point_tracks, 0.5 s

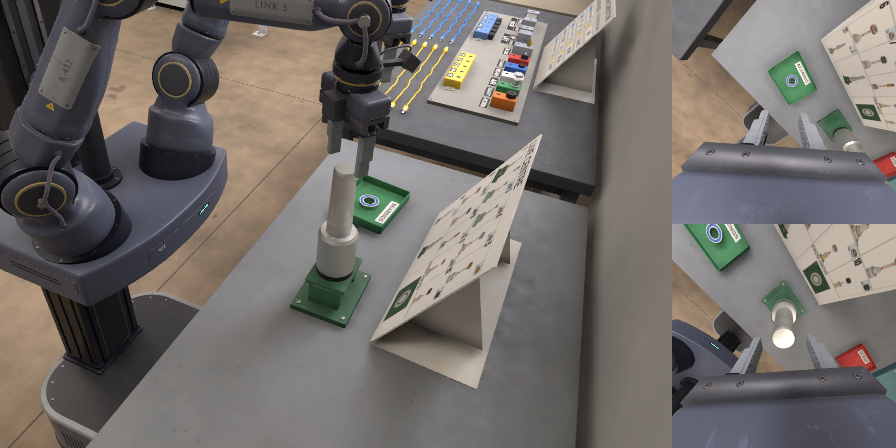R 18 -104 817, -8 76 64, 56 57 -61, 64. L 87 -305 1049, -8 76 64, 39 61 -68, 43. Base. Camera 747, 8 -77 -64
0: (355.0, 83.7, 0.740)
1: (331.6, 143.0, 0.842)
2: (362.6, 169.8, 0.791)
10: (387.6, 7.6, 0.972)
11: (386.0, 76.2, 1.028)
12: (371.9, 63.1, 1.071)
base: (0.000, 0.000, 0.000)

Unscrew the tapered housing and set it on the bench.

0: (349.1, 129.5, 0.786)
1: (339.6, 179.1, 0.894)
2: (345.1, 210.1, 0.831)
10: (391.0, 17.1, 0.960)
11: (382.7, 86.2, 1.012)
12: (381.0, 72.6, 1.060)
